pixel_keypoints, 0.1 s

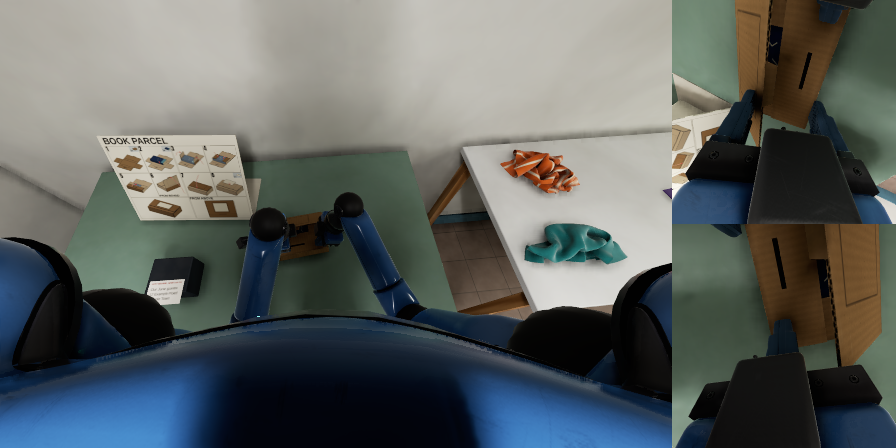R -53 58 780, -38 45 81, -17 -89 42, 0. L -161 41 734, -7 18 98, 18 97 -16, 70. Base. Camera 778, 0 -46 -89

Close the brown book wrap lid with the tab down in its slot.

R497502507484531506483523506 L441519526449550514446513523 B500500500
